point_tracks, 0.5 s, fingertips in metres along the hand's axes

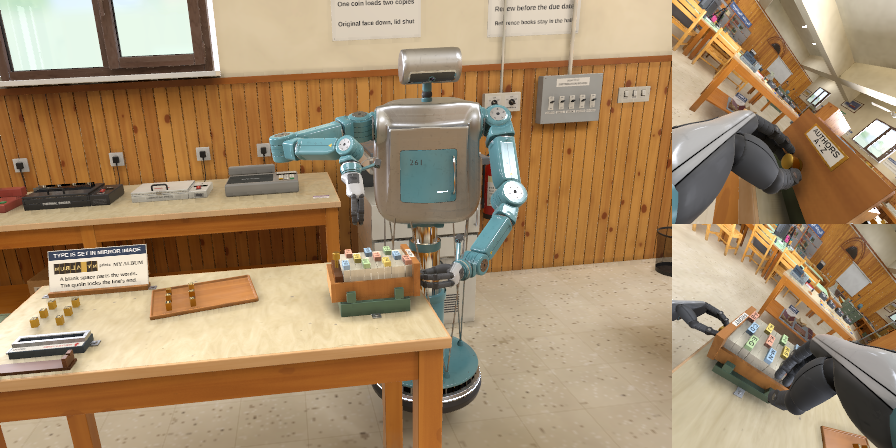R 68 -15 1483, 7 95 29, -3 29 -96, 18, tips 15 30 124, 21 63 126, 4 63 125. L 241 151 1406, -99 7 -8, -10 -30 95, 22, tips 15 -27 124, 24 -63 125, 6 -64 125. Base. Camera 631, -5 -95 -30
0: (355.4, 178.6, 1.448)
1: (357.7, 216.2, 1.501)
2: (357.9, 219.8, 1.465)
3 thumb: (0.015, 0.030, 0.124)
4 index: (0.021, 0.063, 0.126)
5 middle: (0.004, 0.063, 0.125)
10: (461.5, 272.8, 1.416)
11: (418.3, 273.4, 1.426)
12: (422.2, 279.3, 1.386)
13 thumb: (0.015, -0.027, 0.124)
14 index: (0.024, -0.063, 0.125)
15 middle: (0.006, -0.064, 0.125)
base: (0.000, 0.000, 0.000)

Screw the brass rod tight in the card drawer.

0: (355.3, 178.6, 1.448)
1: (357.7, 216.2, 1.501)
2: (357.8, 219.8, 1.464)
10: (461.7, 273.1, 1.416)
11: (418.8, 268.6, 1.418)
12: (422.0, 284.7, 1.394)
13 thumb: (0.015, -0.024, 0.124)
14 index: (0.024, -0.069, 0.125)
15 middle: (0.006, -0.069, 0.125)
